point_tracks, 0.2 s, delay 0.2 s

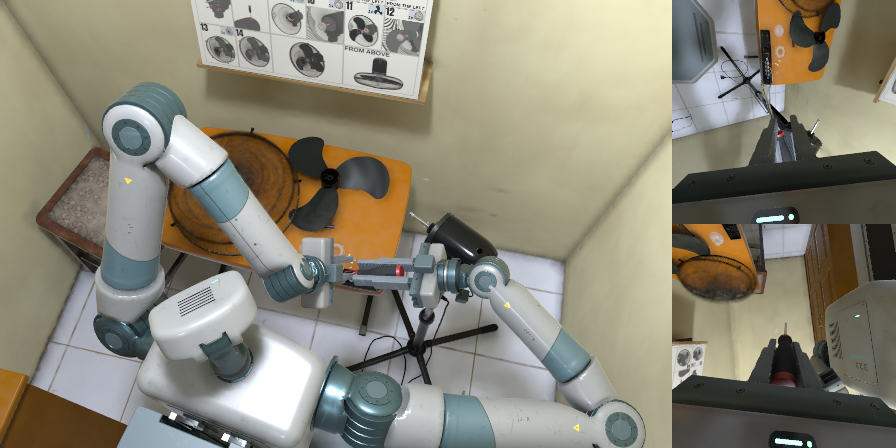R 53 100 1268, -92 0 39, -27 74 -62, 29. L 21 91 1276, 39 0 92, 1 -100 0, 24. Base. Camera 2259, -3 -44 -90
0: (417.2, 273.6, 1.221)
1: (363.6, 262.3, 1.283)
2: (357.9, 281.0, 1.253)
10: (321.1, 270.7, 1.165)
11: (345.1, 256.1, 1.276)
12: (344.8, 277.2, 1.276)
base: (0.000, 0.000, 0.000)

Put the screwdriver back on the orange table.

0: (417.4, 273.7, 1.220)
1: (361.9, 267.5, 1.273)
2: (359.6, 275.1, 1.260)
10: (321.4, 282.6, 1.165)
11: (344.1, 258.1, 1.271)
12: (345.1, 278.9, 1.277)
